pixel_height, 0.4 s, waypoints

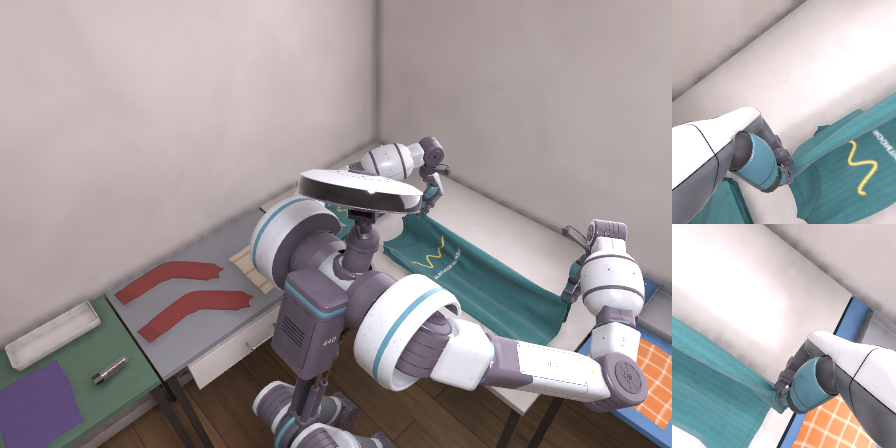R 671 1173 931, -46 78 -43, 58 63 52, 0, tips 22 48 153, 30 64 155, 6 61 155. L 275 1172 1369, -46 78 -42, -58 -63 -52, 0, tips 21 -43 154, 30 -62 155, 6 -63 154. Base. Camera 1292, -3 66 75, 100 5 0

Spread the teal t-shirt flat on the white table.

R567296102499501501501t503527489i499483492m500491495 L423212103499500502500t504468488i498519492m501509495
